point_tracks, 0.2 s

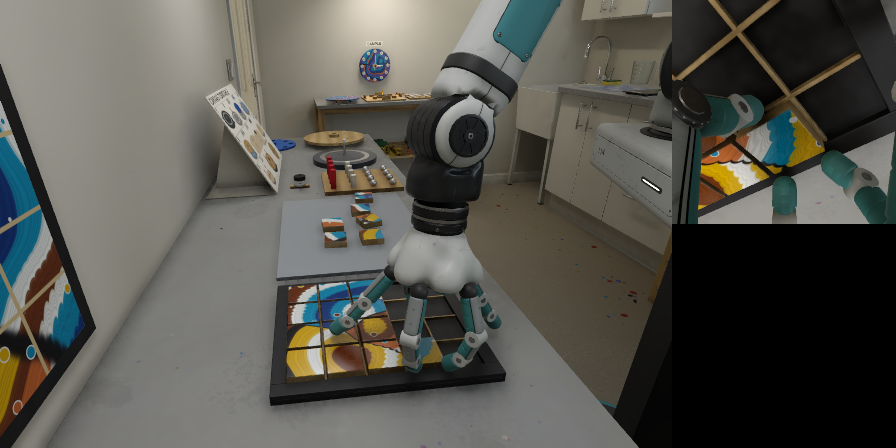R 107 146 475, -4 96 29, 11 29 -95, 54, tips 0 -35 146, 106 -34 136, 20 29 146, -20 28 147, -103 -33 137. Camera 364, -4 -91 -41
0: (434.0, 251.0, 0.441)
1: (414.2, 326.7, 0.510)
2: (433.7, 362.3, 0.440)
3: (0.000, -0.035, 0.146)
4: (0.106, -0.034, 0.136)
5: (0.020, 0.029, 0.146)
6: (-0.020, 0.028, 0.147)
7: (-0.103, -0.033, 0.137)

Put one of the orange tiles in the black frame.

0: (433.7, 246.8, 0.440)
1: (413.7, 323.0, 0.510)
2: (433.5, 358.7, 0.439)
4: (0.111, -0.036, 0.131)
6: (-0.020, 0.029, 0.147)
7: (-0.107, -0.035, 0.133)
